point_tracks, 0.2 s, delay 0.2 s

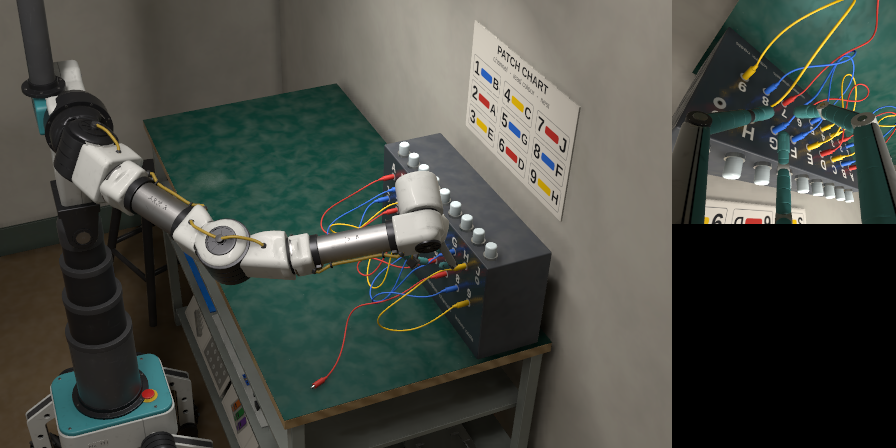R 203 70 2027, 19 41 89, -64 -64 43, 28, tips 0 -20 199, 18 10 199, -19 10 199. Base. Camera 1489, 0 -81 -59
0: (427.8, 233.7, 1.920)
1: (442.1, 264.9, 2.017)
2: (426.1, 249.5, 2.038)
3: (0.000, -0.020, 0.199)
4: (0.018, 0.010, 0.199)
5: (-0.019, 0.010, 0.199)
base: (0.000, 0.000, 0.000)

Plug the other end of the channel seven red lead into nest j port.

0: (417.4, 247.0, 1.909)
1: (420.5, 274.4, 2.016)
2: (398.1, 267.2, 2.020)
3: (0.000, -0.021, 0.200)
4: (0.017, 0.010, 0.199)
5: (-0.018, 0.010, 0.199)
